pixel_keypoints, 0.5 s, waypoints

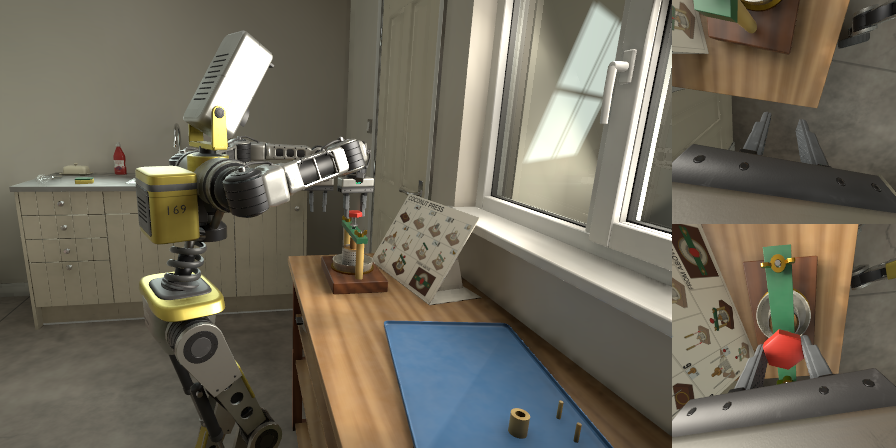R 62 -36 1443, -3 97 24, -94 5 -32, 46. L -70 -59 1651, -2 97 24, -99 1 -13, 36. Base. Camera 546, 3 -97 -24

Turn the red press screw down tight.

R519430500523485479511480521 L482429501 B500500500
